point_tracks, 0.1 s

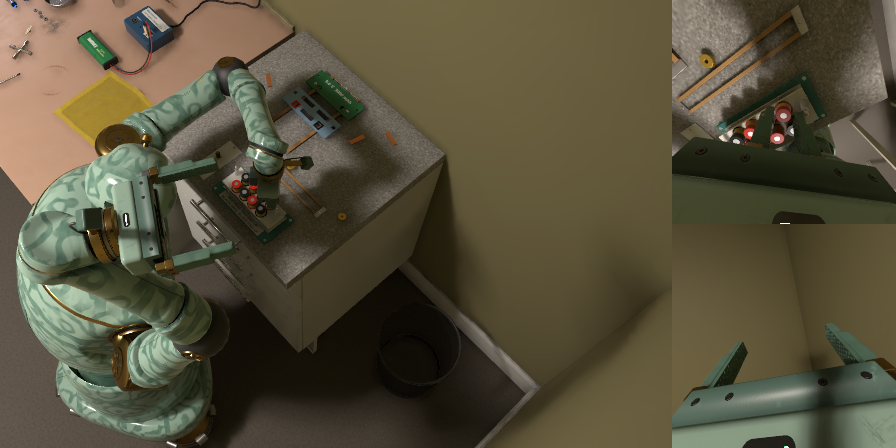R -150 -22 859, 97 -25 5, 25 88 -41, 110. L -152 -63 1629, -4 45 89, -4 89 -45, 28. Base. Camera 1508, 4 -45 -89
0: (121.1, 229.6, 0.853)
1: (206.6, 162.0, 0.885)
2: (224.8, 252.3, 0.832)
10: (268.4, 170.3, 1.522)
11: (270.1, 205.2, 1.619)
12: (271.7, 187.6, 1.640)
base: (0.000, 0.000, 0.000)

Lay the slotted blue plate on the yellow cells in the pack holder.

0: (121.2, 229.7, 0.853)
1: (206.6, 162.1, 0.885)
2: (224.9, 252.4, 0.832)
10: (268.7, 163.6, 1.505)
11: (270.3, 199.4, 1.601)
12: (272.0, 181.7, 1.623)
